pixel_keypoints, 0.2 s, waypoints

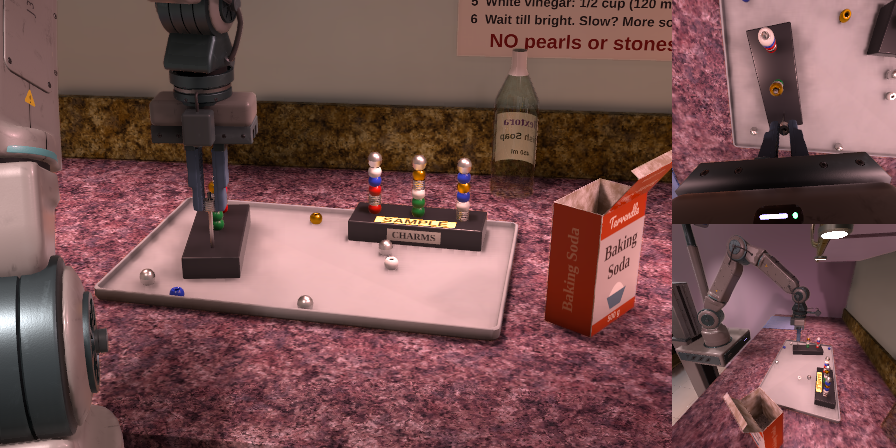R -144 -29 1111, 1 92 38, 100 2 -7, 14. Base. Camera 494, -1 -92 -39

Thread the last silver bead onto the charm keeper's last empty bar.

R368341509362490508387490509 B500500500
